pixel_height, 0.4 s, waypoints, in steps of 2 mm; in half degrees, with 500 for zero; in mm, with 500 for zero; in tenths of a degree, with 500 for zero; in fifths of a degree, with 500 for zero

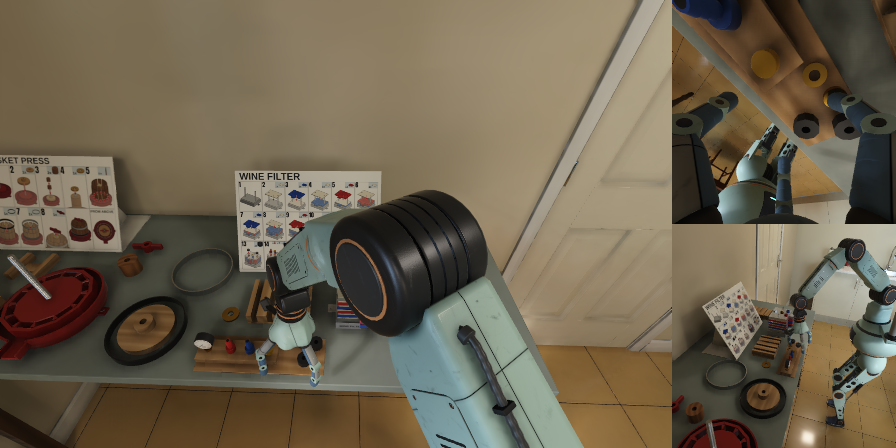R -95 684 342, -4 98 -19, 95 10 30, 111, tips 0 -65 146, 54 31 147, -55 32 147. Base. Head 1 40. Camera 1567, 0 64 77, 100 0 0

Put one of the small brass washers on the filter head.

R297356440499500500504t500500500i503503500m500500500 B500500500 E500500
